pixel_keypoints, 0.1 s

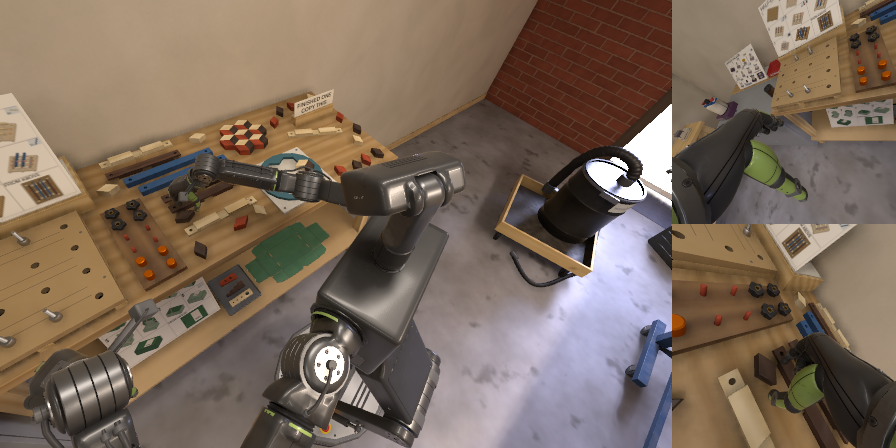R -492 -61 1016, -12 59 80, -96 -29 6, 29, tips 15 16 124, 16 77 125, 6 44 74, -10 40 66, -21 39 60. L -393 257 505, -14 60 79, 95 30 -6, 96, tips 15 12 123, 21 -106 124, 4 -106 125, -13 -107 122, -28 -104 102. Base. Camera 889, 14 -60 -79

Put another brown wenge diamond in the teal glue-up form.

R337438499355479499339472500t500500500i500500500m500500500r500500500l501500499 L222704500
